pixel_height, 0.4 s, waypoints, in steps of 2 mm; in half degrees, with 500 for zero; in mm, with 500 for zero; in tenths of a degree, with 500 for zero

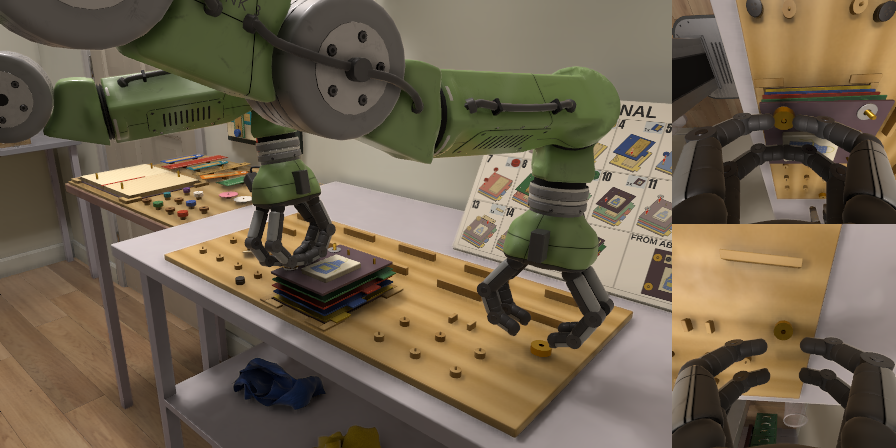R 225 339 567, -6 100 -7, 79 0 -61, 32, tips 18 -24 131, 18 24 131, -18 24 130, -18 -23 131. L -60 316 732, 13 98 -16, 75 0 66, 17, tips 18 16 130, 18 -17 131, -18 -5 129, -18 5 130. Base. Camera 1183, -1 33 94, 100 2 0

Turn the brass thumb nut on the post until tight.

R537336422500500500501t500500500i500500500m500500500r500500500 L297267432500508500485t500475482i500537468m500532469r500468469 B500500500
